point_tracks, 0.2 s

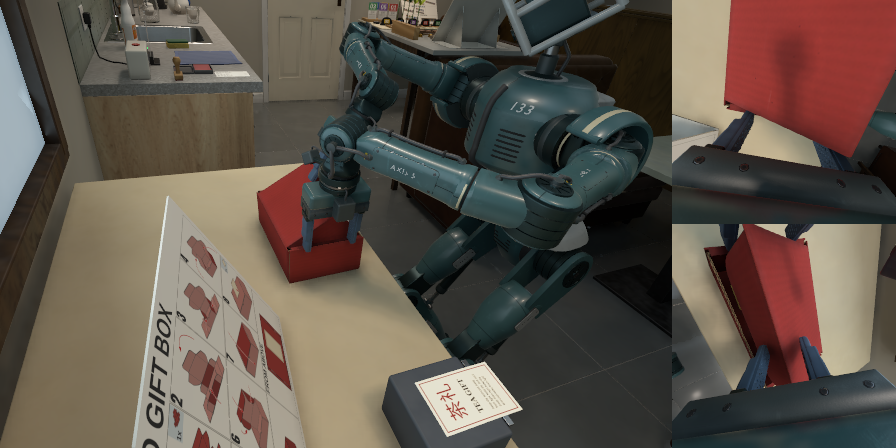R -25 -93 855, -52 80 29, -77 -29 -57, 43. L -11 29 763, -12 78 61, 92 -16 37, 79. Base. Camera 1334, 8 -83 -54
0: (353.6, 129.0, 0.820)
1: (334.4, 183.9, 0.873)
2: (310.8, 173.3, 0.837)
10: (336.6, 184.9, 0.690)
11: (352.9, 234.4, 0.782)
12: (303.9, 243.4, 0.745)
base: (0.000, 0.000, 0.000)

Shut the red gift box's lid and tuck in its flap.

0: (353.8, 135.2, 0.828)
1: (334.4, 189.2, 0.881)
2: (311.3, 178.9, 0.845)
10: (336.1, 188.7, 0.695)
11: (352.9, 237.5, 0.786)
12: (304.0, 246.9, 0.749)
